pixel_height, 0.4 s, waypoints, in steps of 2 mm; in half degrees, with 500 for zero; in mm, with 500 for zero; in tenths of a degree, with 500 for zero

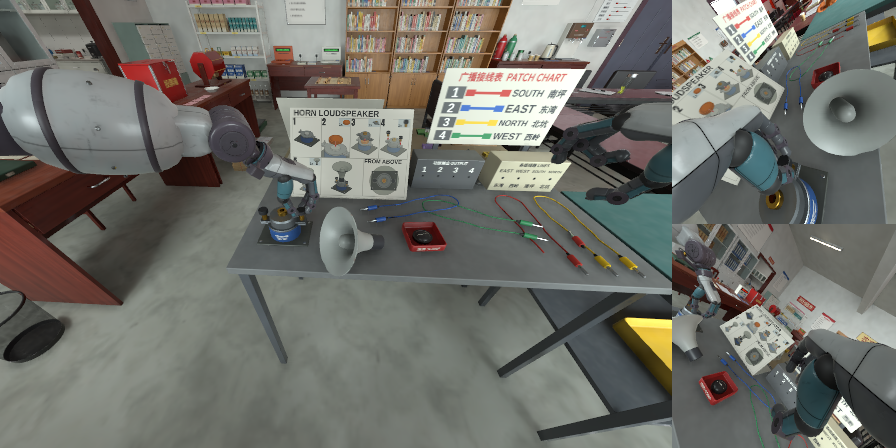R 423 198 353, -13 89 44, -47 -44 76, 38, tips 22 18 144, 22 98 145, 9 54 93. L -99 377 490, 0 100 0, -79 0 -61, 13, tips 23 -41 152, 31 -77 154, 5 -72 154. Base. Camera 1273, 0 66 75, 100 0 0

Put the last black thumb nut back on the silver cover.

R575175538500500500501t500501500i500500500m500500500 L299208448500558499487t504466486i499522492m502511494 B500500500
